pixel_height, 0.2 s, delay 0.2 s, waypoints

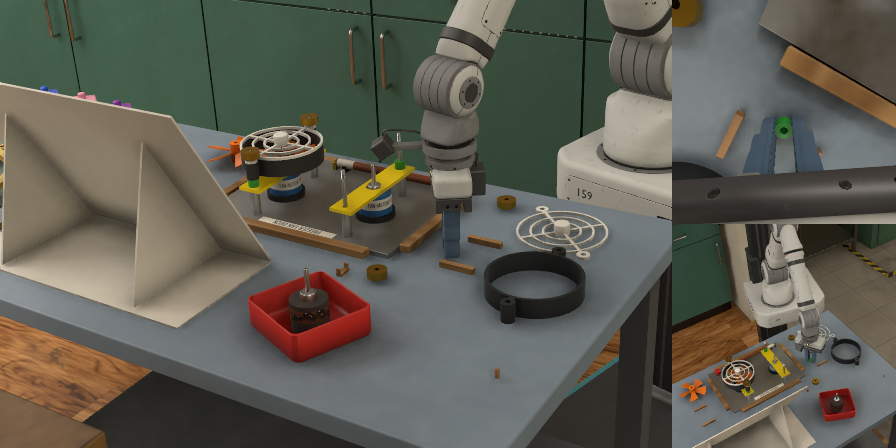R 108 687 1307, -1 100 0, 1 0 100, 14. Base. Camera 699, -3 44 90, 100 7 0

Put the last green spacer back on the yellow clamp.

R429212056500501500486 B500500500
